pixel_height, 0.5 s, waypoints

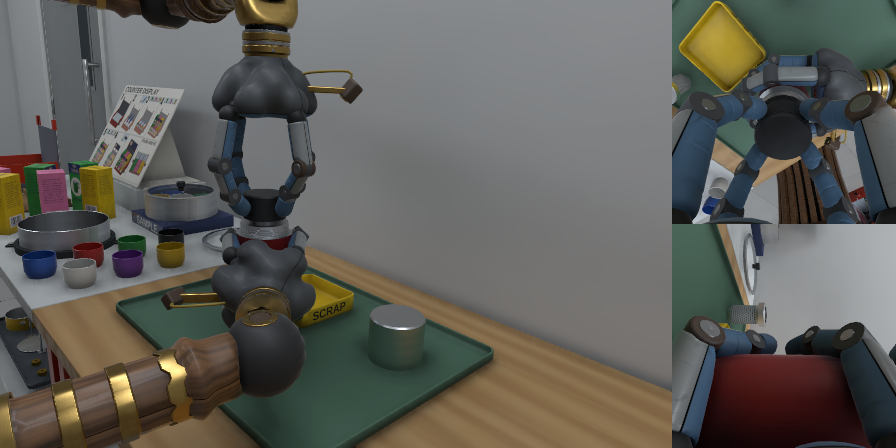R -98 257 721, -13 0 99, 69 -72 9, 23, tips 0 -23 171, 17 -1 170, -2 20 170, -16 1 171. L -89 153 663, -1 100 -1, 73 0 -68, 54, tips 0 36 180, 37 0 180, 0 -38 180, -37 0 180. Camera 370, 1 27 96, 100 -4 0

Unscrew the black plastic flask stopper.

R264258110500500501486t497517491i479519488m519484492r516481490 L265197217501412501482t500475485i464500478m500537478r537500477
